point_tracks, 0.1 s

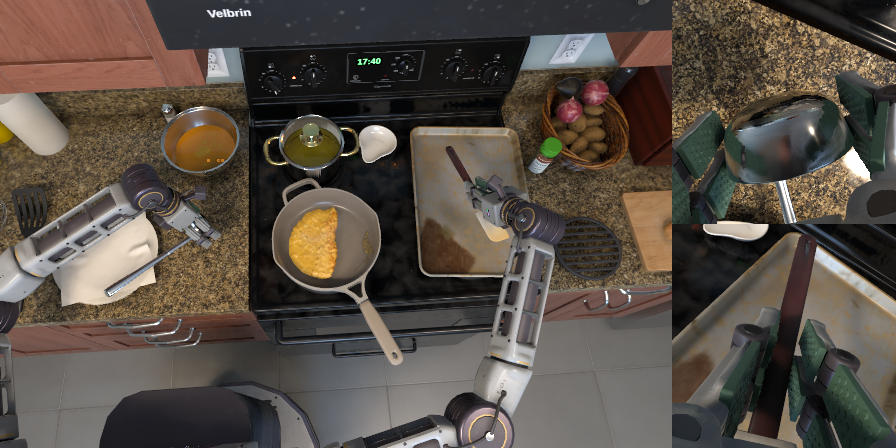R 339 -81 1126, -26 -36 90, 93 -35 13, 18. L -336 7 1157, 23 35 91, 65 64 -41, 82. Camera 1179, 2 -38 -92
0: (504.3, 205.6, 1.019)
1: (468.2, 192.1, 1.124)
2: (482.3, 186.7, 1.129)
10: (173.4, 207.3, 1.048)
11: (211.0, 239.1, 1.136)
12: (189.1, 212.8, 1.178)

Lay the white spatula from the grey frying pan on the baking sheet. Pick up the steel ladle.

0: (518.7, 204.9, 1.042)
1: (491.8, 186.7, 1.150)
2: (499.6, 185.5, 1.151)
10: (167.4, 196.8, 1.060)
11: (210.1, 222.2, 1.148)
12: (184.2, 208.1, 1.186)
